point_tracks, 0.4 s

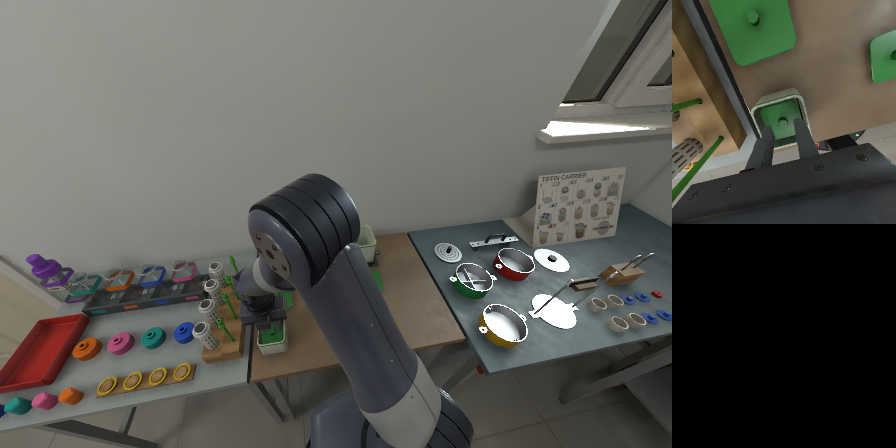R -185 293 689, 0 75 67, 99 -11 12, 30. Base. Camera 769, 0 -74 -67
0: (261.2, 304.3, 0.609)
1: (260.8, 327.8, 0.686)
2: (278.7, 324.9, 0.692)
base: (0.000, 0.000, 0.000)

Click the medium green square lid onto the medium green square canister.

0: (280.7, 291.0, 0.604)
1: (278.0, 316.2, 0.680)
2: (295.8, 313.2, 0.687)
